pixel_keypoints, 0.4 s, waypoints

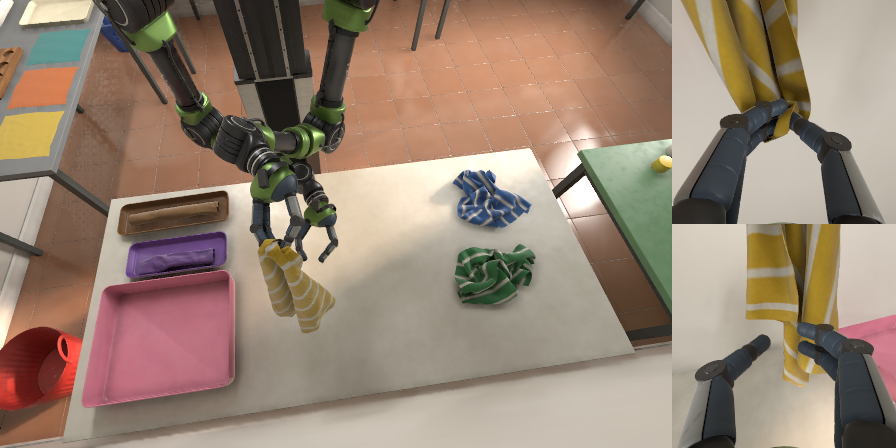R -60 82 832, -15 92 -37, -99 -13 8, 29, tips 0 -24 145, 12 23 147, -12 23 146. L -98 40 563, 14 97 -18, 93 -19 -31, 0, tips 0 5 146, 12 -5 148, -12 -8 147. Base. Camera 1057, -1 -44 -90

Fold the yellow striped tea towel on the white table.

R484483500485547500468543500t500501500i500500500m500500500 L437436500449530500439533500t500483491i500516492m500513494 B500500500
